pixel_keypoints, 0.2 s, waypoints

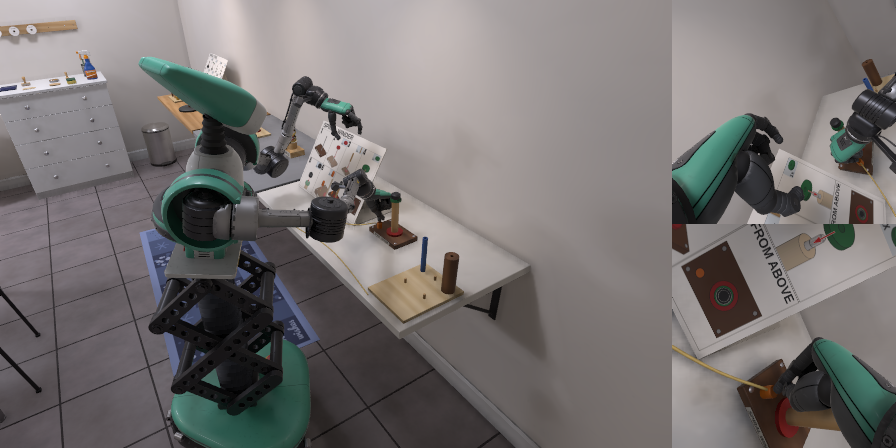R 158 -20 1540, 28 87 40, 51 -49 71, 0, tips 8 52 119, 18 43 122, 7 45 64, -10 43 57, -22 42 52. L 44 -305 1482, 35 83 44, -88 13 46, 43, tips 15 -7 120, 15 -87 121, 6 -43 75, -10 -40 66, -21 -39 60. Base. Camera 840, -4 -85 -52

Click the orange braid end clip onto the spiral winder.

R534449502541497501543494501t509515493i504482489m500500499r499501499l500500500 L499316500503369502522362498t500500500i500499500m500500500r500501500l500500500 B500500500
